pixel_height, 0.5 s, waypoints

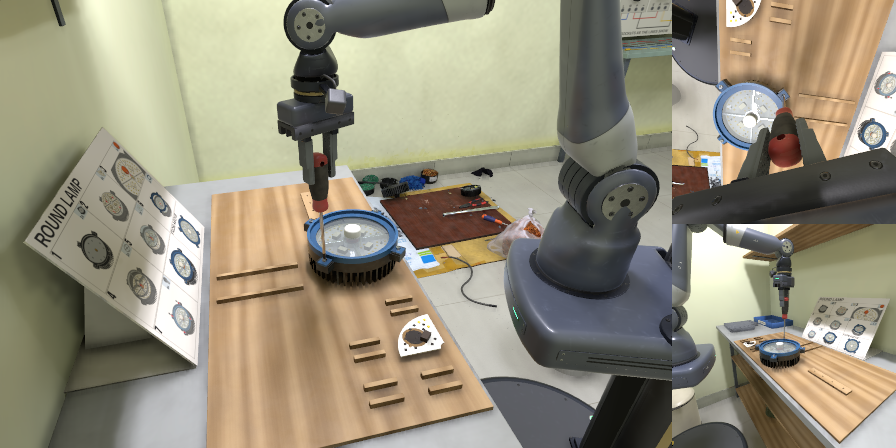R -34 300 647, 0 100 0, -79 0 -62, 31. Camera 545, -1 52 85, 100 2 0

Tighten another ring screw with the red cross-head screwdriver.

R320172243500632500490
